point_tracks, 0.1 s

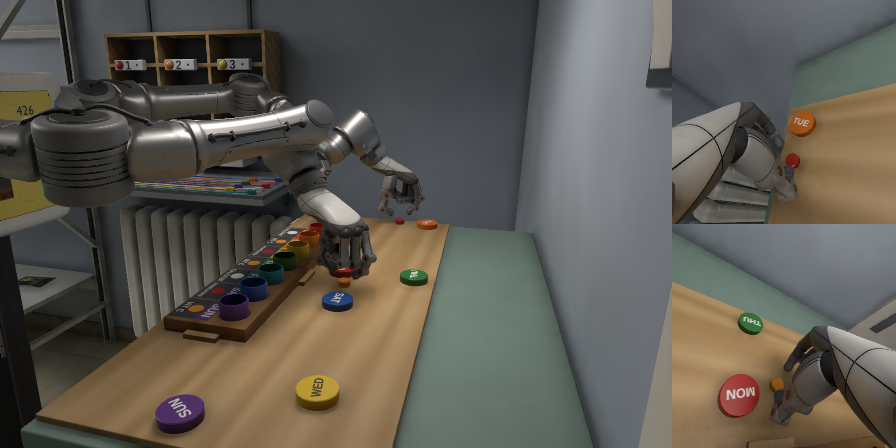R 13 84 840, 0 96 27, 76 17 -62, 18, tips 16 27 122, 17 75 124, 7 47 80, -11 43 71. L 155 -24 1206, 1 96 28, -96 8 -25, 17, tips 16 -27 122, 17 -75 124, 7 -47 80, -11 -44 71. Base. Camera 1208, 0 -96 -28
0: (343.1, 203.8, 0.807)
1: (334.4, 270.2, 0.851)
2: (351.8, 275.5, 0.828)
3: (0.016, 0.027, 0.122)
4: (0.017, 0.075, 0.124)
5: (0.007, 0.047, 0.080)
6: (-0.011, 0.043, 0.071)
10: (400.4, 163.9, 1.172)
11: (391.7, 213.5, 1.201)
12: (406.1, 212.3, 1.210)
13: (0.016, -0.027, 0.122)
14: (0.017, -0.075, 0.124)
15: (0.007, -0.047, 0.080)
16: (-0.011, -0.044, 0.071)
base: (0.000, 0.000, 0.000)

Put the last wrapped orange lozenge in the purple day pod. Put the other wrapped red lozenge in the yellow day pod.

0: (343.0, 203.7, 0.807)
1: (334.2, 270.1, 0.852)
2: (351.7, 275.4, 0.828)
3: (0.016, 0.027, 0.123)
4: (0.017, 0.076, 0.124)
5: (0.007, 0.047, 0.079)
6: (-0.011, 0.043, 0.070)
10: (400.0, 164.4, 1.171)
11: (391.6, 214.1, 1.201)
12: (405.8, 212.8, 1.210)
13: (0.016, -0.028, 0.122)
14: (0.017, -0.074, 0.123)
